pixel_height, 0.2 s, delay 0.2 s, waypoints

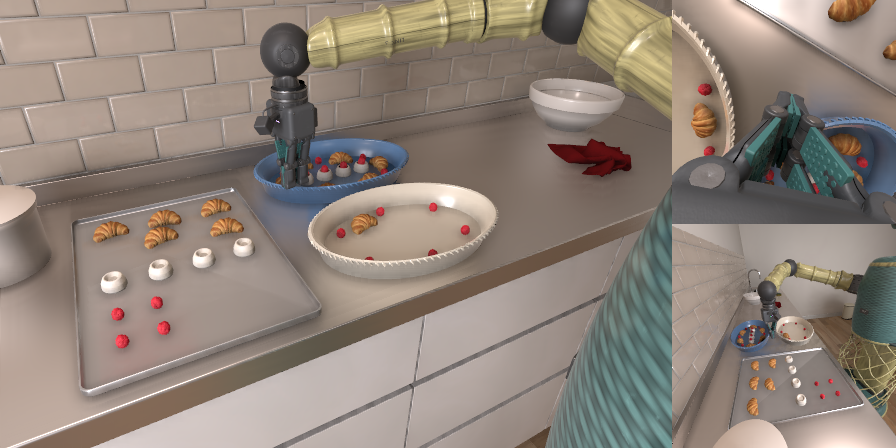R -76 379 786, 2 100 0, -63 1 78, 0. Base. Camera 475, 0 53 85, 100 -1 0

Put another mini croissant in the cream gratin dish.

R244171095501501501530 B500500500
